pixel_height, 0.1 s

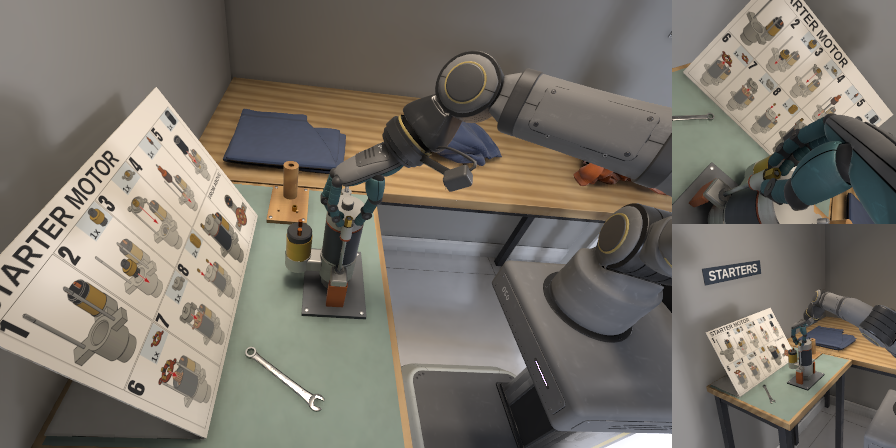R 56 320 361, 1 100 0, -100 1 3, 14, tips 13 26 105, 20 52 105, 5 52 105. Base. Camera 516, 8 68 73, 99 -12 0

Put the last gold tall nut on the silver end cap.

R346195220500502501505t499498500i500502500m500502500 B500500500
